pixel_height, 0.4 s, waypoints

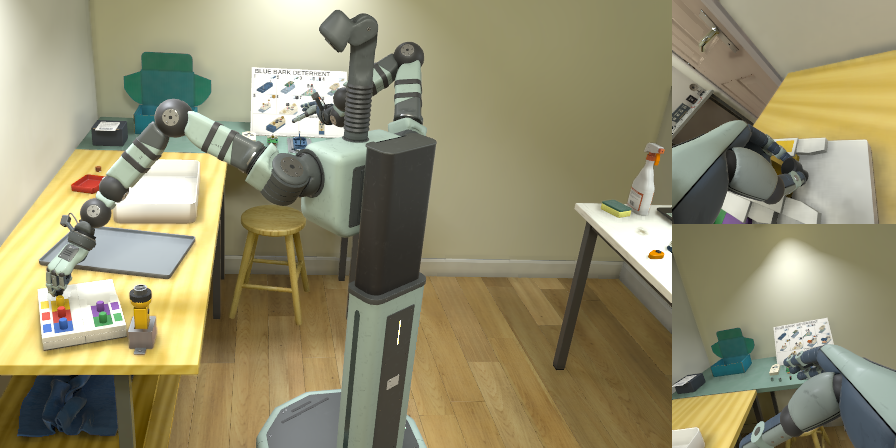R -78 600 2171, -85 42 31, 25 -20 95, 81, tips 13 -10 103, 18 89 104, 3 90 105, -11 90 102. L -602 859 1427, -16 99 3, 36 3 93, 5, tips 13 -28 104, 13 -54 105, 5 -37 53, -9 -36 47. Base. Camera 911, 3 41 91, 100 -7 0

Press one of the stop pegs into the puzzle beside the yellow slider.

R298113312 L059295036501500499495t505466481i508536479m500500501r500500500 B500500500
